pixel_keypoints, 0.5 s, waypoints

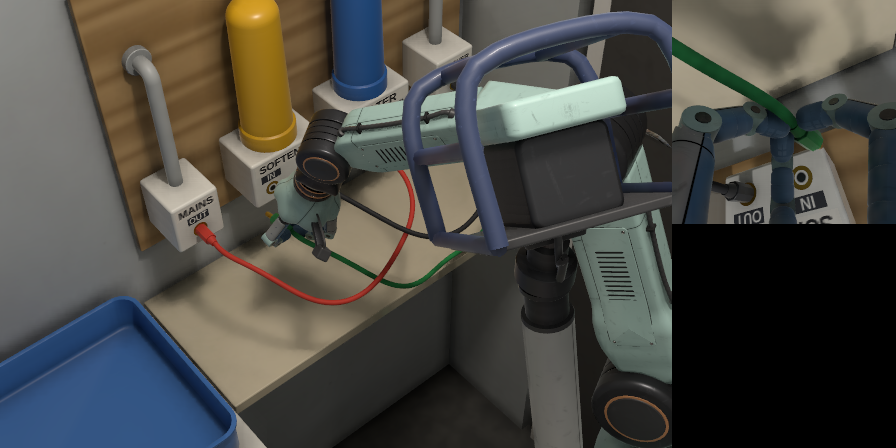R -63 10 1534, -22 44 87, -93 -37 -5, 4, tips 0 -4 130, 15 11 132, -8 3 130. Camera 1276, -6 -69 -72

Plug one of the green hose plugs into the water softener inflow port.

R481432498473491498462484499t500510493i483488486m514494489
